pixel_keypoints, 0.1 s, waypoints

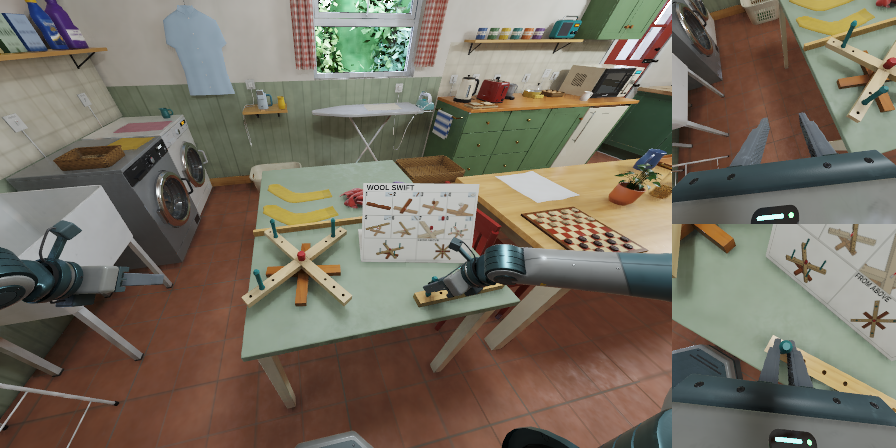R 297 199 704, -25 43 86, 84 -35 42, 13. L -470 137 547, -1 24 97, 100 -2 2, 56. Base. Head -10 40. Camera 679, 0 -76 -65

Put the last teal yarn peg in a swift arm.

R614571469585587478589583471 L257582500 B500500500 E496497
